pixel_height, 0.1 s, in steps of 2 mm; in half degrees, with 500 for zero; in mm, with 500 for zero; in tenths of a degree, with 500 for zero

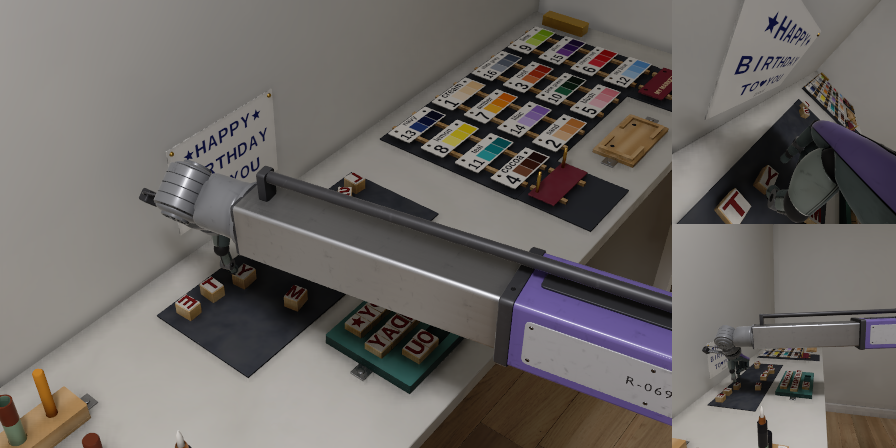R -156 887 999, 0 100 0, 54 0 84, 17, tips 15 22 122, 15 73 123, 7 36 86, -9 31 78, -18 32 70. Base. Camera 1743, -1 64 77, 100 2 0

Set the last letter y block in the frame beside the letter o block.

R242257426500500500499t500500500i500499500m500500500r500500499l500500500 B500500500
